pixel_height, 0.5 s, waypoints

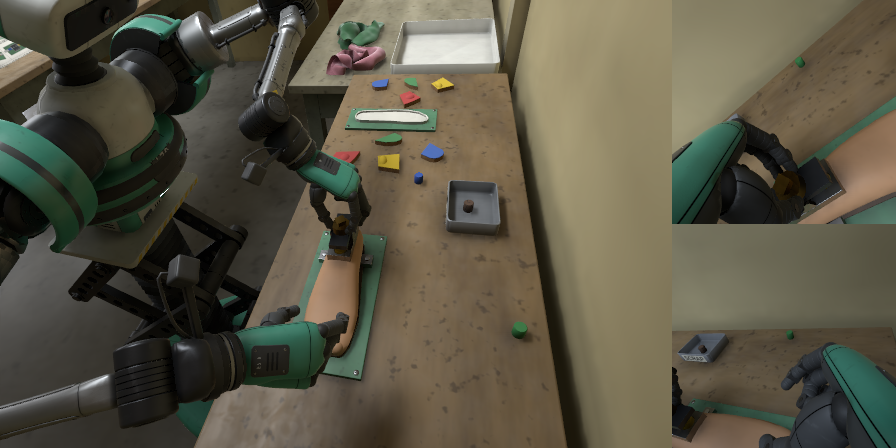R -76 451 286, 18 64 75, 97 0 -23, 33, tips 15 14 124, 15 79 126, 6 44 74, -10 40 66, -21 40 59. L -46 483 490, -1 100 1, -97 -1 24, 21, tips 16 -28 124, 24 -63 125, 6 -65 125, -10 -40 60, -21 -40 54. Base. Camera 595, -8 70 71, 99 11 0

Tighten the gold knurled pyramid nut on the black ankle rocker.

R316315144500500500501t500500500m500500500r500500500l500500500 L340222113498616499485t501470488i497515495m499514494r500499498l500499497 B500500500
